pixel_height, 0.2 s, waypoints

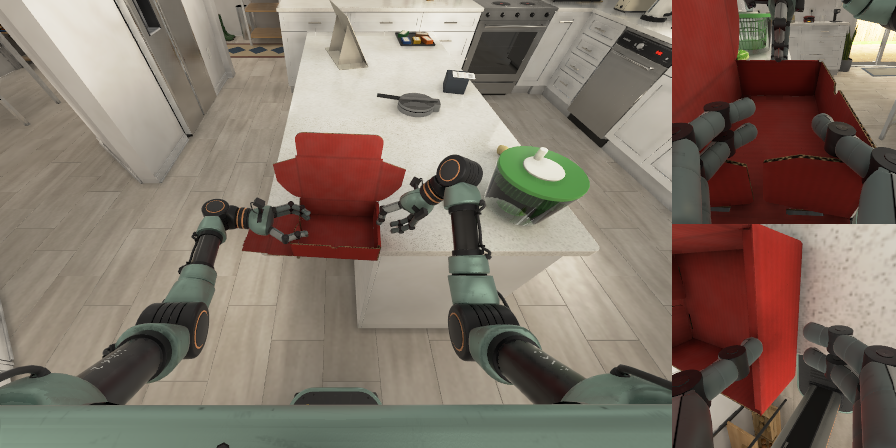R 149 556 436, -50 86 8, 86 50 1, 33, tips 0 -26 145, 12 23 146, -12 24 147. L -91 550 430, 99 13 -2, -3 6 -100, 45, tips 0 32 145, 12 -31 146, -12 -30 146. Base. Head 0 52. Camera 631, 0 79 62, 100 0 0

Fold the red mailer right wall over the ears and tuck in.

R386226060499500499499t500502500i500500500m500501500 L303224078500500499502t500501500i500500500m500499500 B500500500
